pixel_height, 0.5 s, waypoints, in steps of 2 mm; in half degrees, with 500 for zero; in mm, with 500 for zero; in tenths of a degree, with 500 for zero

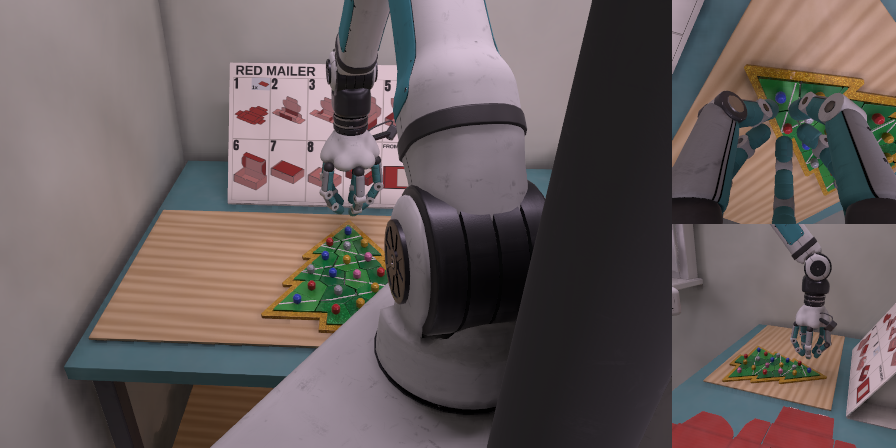R 25 540 901, 0 100 0, -30 0 -95, 27, tips 0 -22 147, 20 -7 146, 12 17 146, -13 17 147, -21 -7 146. Base. Camera 1412, 0 55 84, 100 0 0

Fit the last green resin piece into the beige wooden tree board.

R354178475500501500540t500480500i520493500m512517500r488517500l480493500 B500500500
